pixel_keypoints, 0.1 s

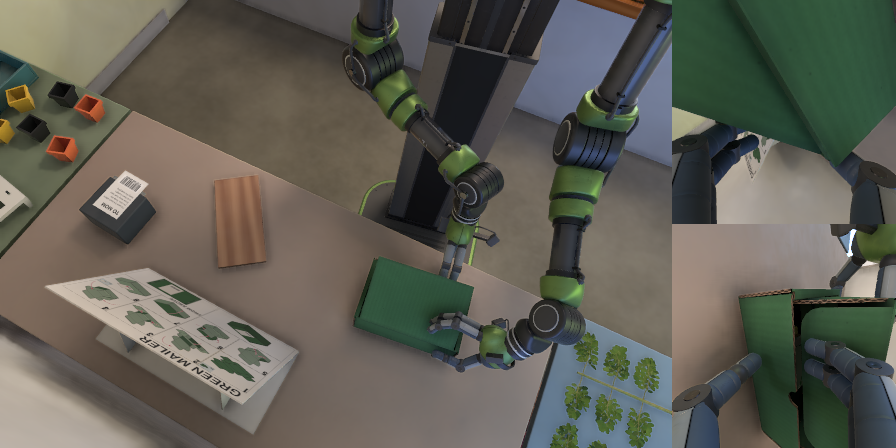R 244 122 1057, -24 95 22, -18 18 -97, 43, tips 0 -32 146, 12 29 146, -12 28 146. L 211 242 977, -90 -1 43, 15 93 34, 51, tips 0 34 145, 12 -36 147, -12 -33 146. Base. Camera 1936, 1 -44 -90

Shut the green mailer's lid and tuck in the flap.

R623505500606573503608586497t500499500i500503501m500504501 L660682503601691501599651504t500500500i500507499m500500500 B500500500
